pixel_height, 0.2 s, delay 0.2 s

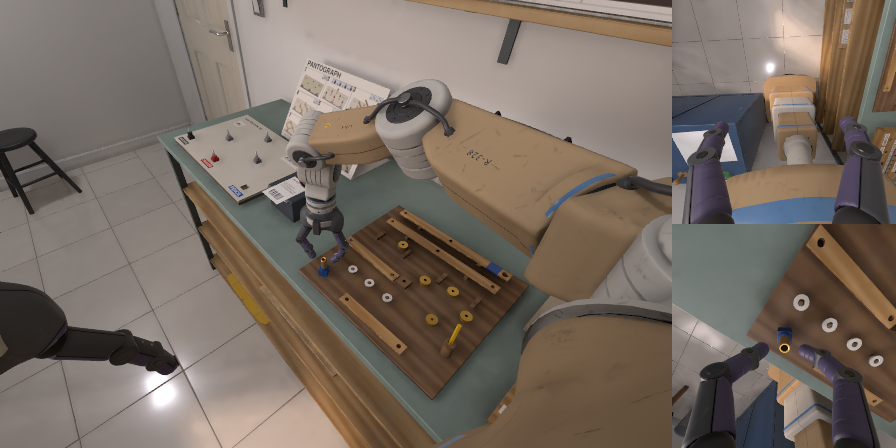R -29 567 515, 0 100 0, 97 0 -26, 34, tips 0 -26 146, 0 25 146. L -208 287 86, 0 100 -1, 76 0 65, 126, tips 0 75 146, 0 -74 147. Base. Head -40 42. Camera 638, 0 67 74, 100 0 0

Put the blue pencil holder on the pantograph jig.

R323261048500500500501t500500500i500500500 L066421351 E500500
